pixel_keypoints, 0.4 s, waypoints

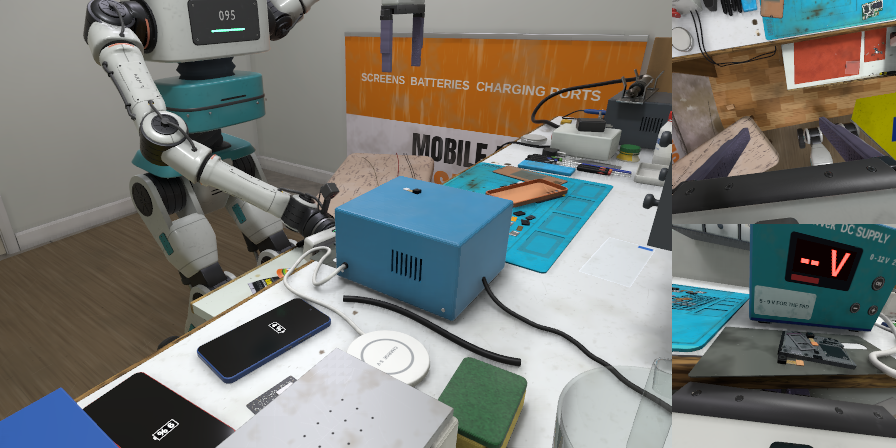R 96 105 789, 65 49 -58, -75 30 -59, 6. L 169 -409 1202, 3 91 42, -63 34 -69, 128. Camera 449, -3 -91 -42

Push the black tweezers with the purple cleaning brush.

R505535500549593486539599493 L566184500
